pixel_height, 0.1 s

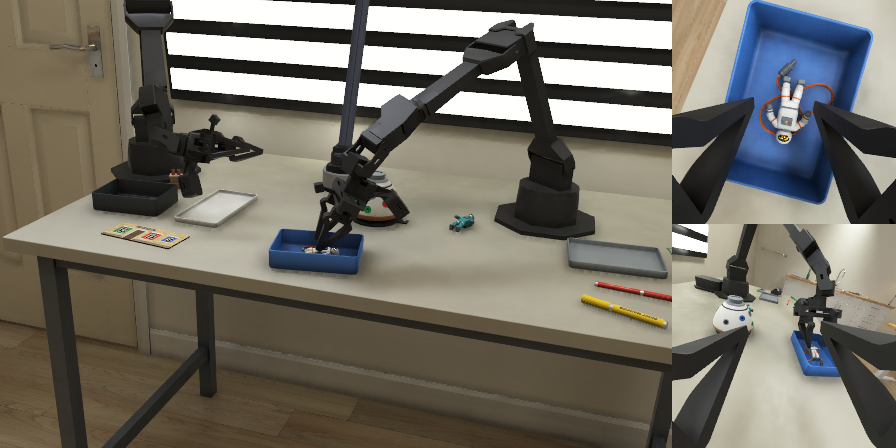R -159 388 1407, 95 4 -31, -28 -32 -91, 66. L -12 501 1224, -44 89 -7, -7 4 100, 54. Camera 542, 1 36 93, 100 -3 0

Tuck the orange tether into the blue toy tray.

R250150153 L323220079500500500510
